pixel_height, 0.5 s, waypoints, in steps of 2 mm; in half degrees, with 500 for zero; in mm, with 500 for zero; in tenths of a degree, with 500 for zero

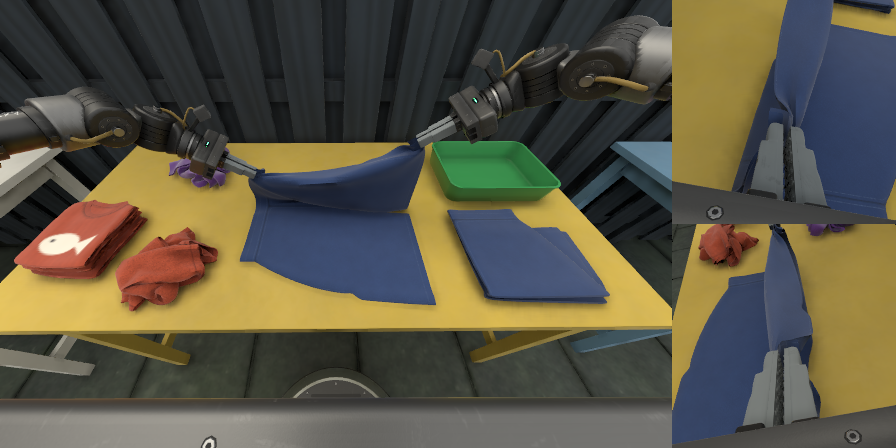R 191 262 453, -82 57 2, -1 -5 100, 3. L -217 359 465, 82 57 4, 2 6 -100, 4. Base. Camera 1320, 0 78 63, 100 0 0

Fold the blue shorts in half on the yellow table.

R425168511517483500497 L248185472516518501496 B500500500
